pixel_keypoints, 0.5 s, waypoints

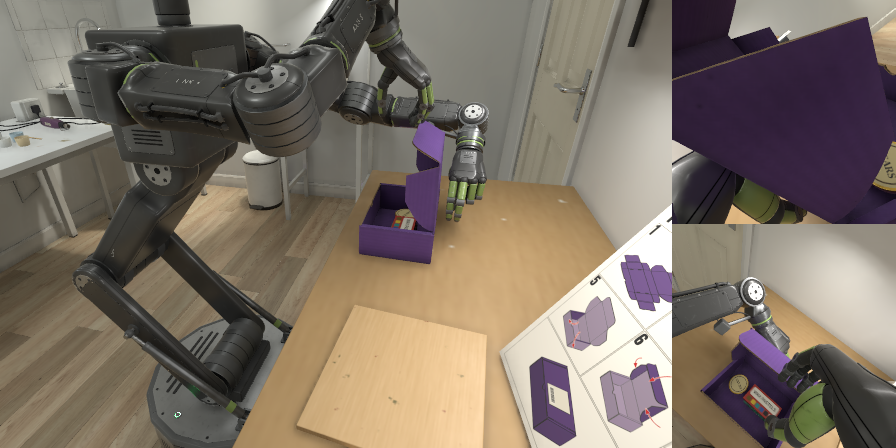R 123 -219 764, -15 72 67, 99 17 3, 44, tips 15 18 124, 21 77 125, 4 77 125, -13 77 122, -27 79 109. L 269 -32 889, -6 94 34, 28 -31 91, 63, tips 15 -8 124, 23 -86 125, 6 -86 125, -10 -40 67, -21 -39 60. Base. Camera 1241, -1 -88 -48

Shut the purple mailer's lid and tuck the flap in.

R644268462596346471626357486t500499500i500500500m500500500r500500500l500500500 L624401500615473497615487504t499500500i500499500m500500500r500500499l501500500 B500500500
